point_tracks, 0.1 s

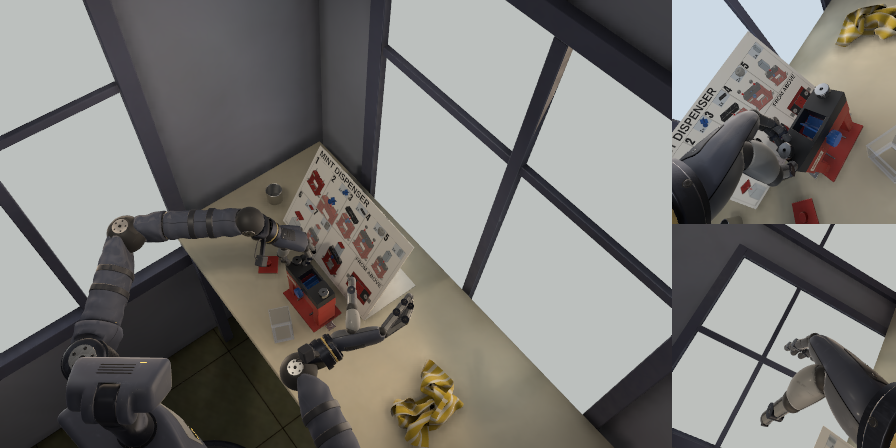R 86 133 1260, 31 -90 30, 95 27 -17, 96, tips 15 -12 123, 21 106 124, 4 106 125, -13 107 122, -28 104 102. L -108 99 1737, -1 54 84, -99 11 -8, 31, tips 15 -24 124, 24 -70 125, 6 -70 125, -10 -41 61, -21 -40 56. Base. Camera 1686, 0 -54 -84
0: (360.5, 348.5, 1.223)
1: (350.8, 281.8, 1.270)
2: (407.1, 298.8, 1.250)
3: (0.015, -0.012, 0.123)
4: (0.021, 0.106, 0.124)
5: (0.004, 0.106, 0.125)
6: (-0.013, 0.107, 0.122)
7: (-0.028, 0.104, 0.102)
10: (292.9, 236.7, 1.636)
11: (285.8, 260.6, 1.735)
12: (304.5, 258.4, 1.739)
13: (0.015, -0.024, 0.124)
14: (0.024, -0.070, 0.125)
15: (0.006, -0.070, 0.125)
16: (-0.010, -0.041, 0.061)
17: (-0.021, -0.040, 0.056)
base: (0.000, 0.000, 0.000)

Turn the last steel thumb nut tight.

0: (360.7, 348.5, 1.223)
1: (351.0, 281.7, 1.270)
2: (407.3, 298.7, 1.250)
10: (293.0, 236.4, 1.635)
11: (287.0, 263.4, 1.729)
12: (303.3, 255.3, 1.743)
15: (0.006, -0.070, 0.126)
16: (-0.010, -0.039, 0.064)
17: (-0.021, -0.039, 0.059)
